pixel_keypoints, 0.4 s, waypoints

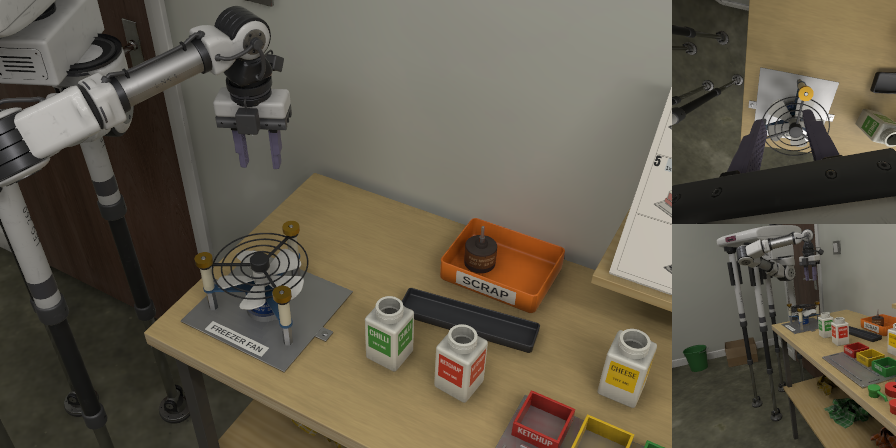R -123 -106 1297, 6 76 64, 99 6 -15, 43. Base. Camera 998, -5 -76 -64

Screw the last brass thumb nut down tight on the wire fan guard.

done
